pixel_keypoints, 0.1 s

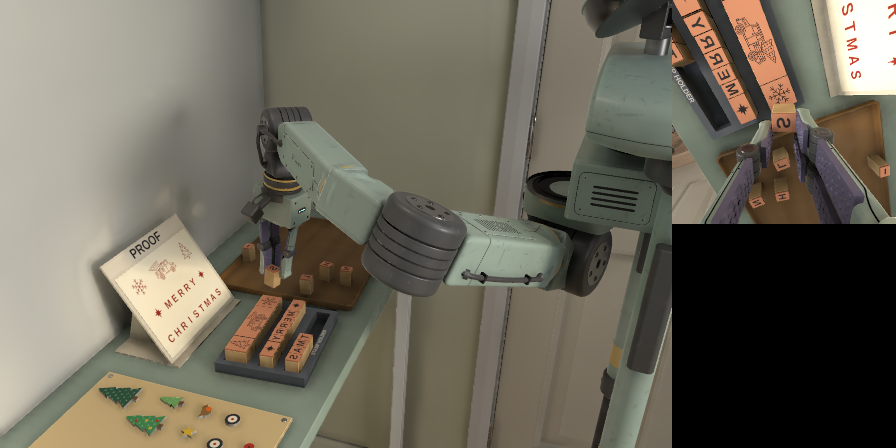R -99 69 1118, -9 88 47, -80 -35 50, 21. Base. Camera 633, 0 -91 -42

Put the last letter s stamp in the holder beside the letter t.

R468484457466582465455577453 B500500500
